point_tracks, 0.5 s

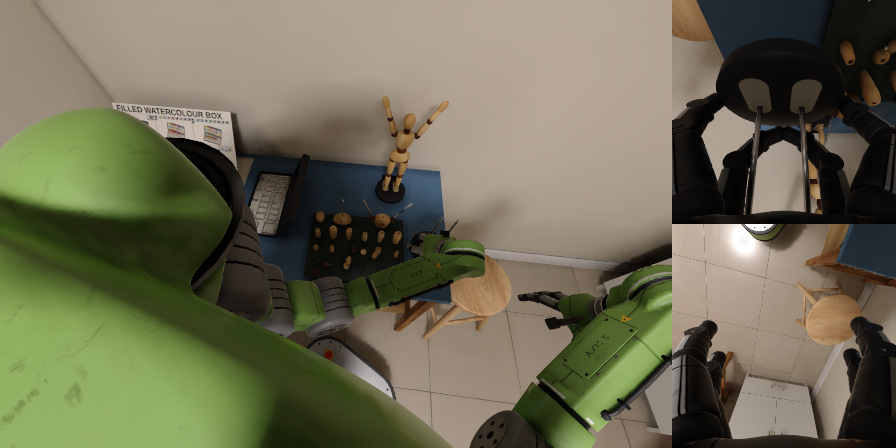R 461 230 592, 0 50 86, -14 -86 50, 126, tips 18 -74 147, 18 74 147, -18 74 147, -18 -74 147. L 284 55 825, 6 -8 100, -99 -10 5, 108, tips 19 59 146, 18 -66 146, -18 -5 145, -18 5 145. Base. Head 37 60. Camera 1604, 0 -50 -87
0: (591.7, 317.6, 0.488)
1: (565.6, 366.3, 0.555)
2: (530.1, 295.6, 0.628)
3: (0.018, -0.074, 0.147)
4: (0.018, 0.074, 0.147)
5: (-0.018, 0.074, 0.147)
6: (-0.018, -0.074, 0.147)
10: (441.8, 247.8, 0.706)
11: (407.4, 238.8, 0.828)
12: (450.0, 243.4, 0.822)
13: (0.019, 0.059, 0.146)
14: (0.018, -0.066, 0.146)
15: (-0.018, -0.005, 0.145)
16: (-0.018, 0.005, 0.145)
base: (0.000, 0.000, 0.000)
head: (0.651, 1.047)

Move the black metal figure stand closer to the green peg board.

0: (591.9, 317.9, 0.487)
1: (565.9, 366.5, 0.555)
2: (530.3, 295.8, 0.628)
10: (443.1, 261.6, 0.766)
11: (413.3, 251.8, 0.888)
12: (448.7, 255.7, 0.882)
13: (0.018, 0.018, 0.142)
14: (0.020, -0.007, 0.141)
15: (-0.018, 0.032, 0.116)
16: (-0.018, -0.032, 0.116)
